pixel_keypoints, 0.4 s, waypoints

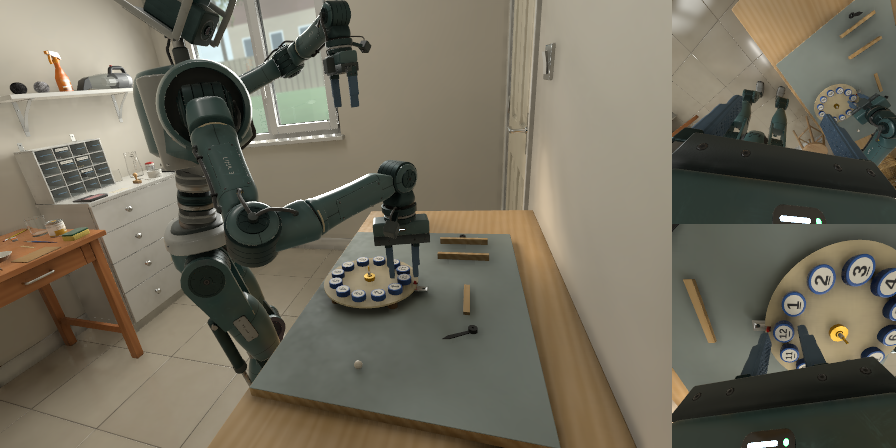R 146 101 766, 13 93 35, -98 8 16, 38. L 26 -328 959, 13 93 35, 35 29 -89, 110. Base. Camera 453, -13 -93 -36

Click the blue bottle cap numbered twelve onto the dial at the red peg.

R563490499580566499553569498 L503245500 B500500500
